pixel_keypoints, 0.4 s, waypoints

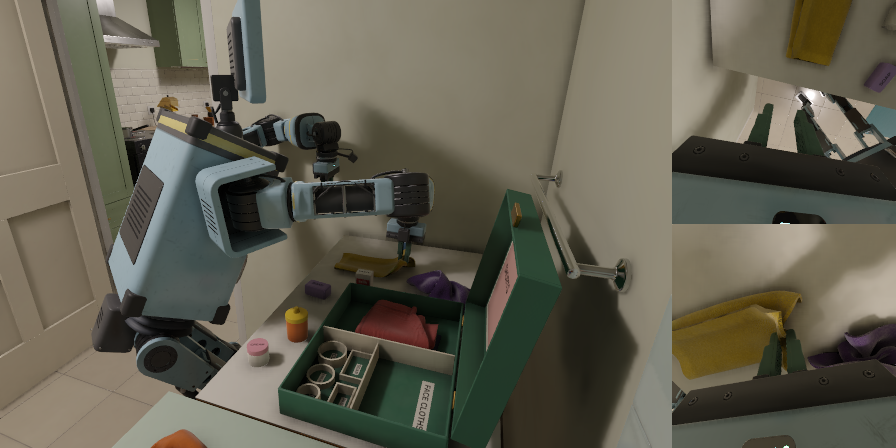R 212 109 1207, -2 93 37, 93 16 -34, 9. L -28 -90 1273, 1 93 36, -34 34 -87, 30. Base. Camera 1389, 0 -93 -36

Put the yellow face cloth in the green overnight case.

R563423463558481459564481468 L490405500 B500500500
